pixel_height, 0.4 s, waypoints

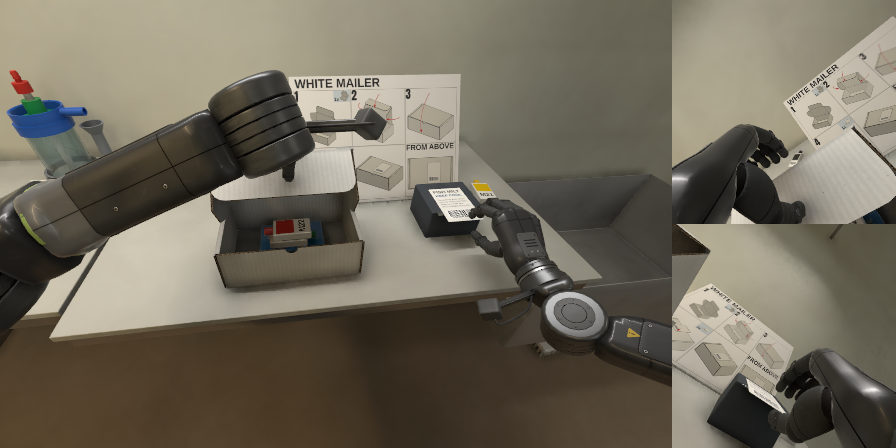R 277 374 437, -12 53 84, -7 -85 52, 23, tips 15 28 125, 21 65 125, 4 65 125, -12 66 121, -27 68 109. L -72 231 434, -7 88 46, 14 47 -87, 58, tips 15 -10 124, 21 -83 125, 4 -83 126, -12 -84 122, -28 -85 110. Base. Head -8 31. Camera 467, 1 65 76, 100 -2 0

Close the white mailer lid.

R476224093500500501499t500498499i500500500m500500500r500501500l500501500 L289183187516500503467t501476497i499513499m500508498r500508500l500507500 B500501500 E500500
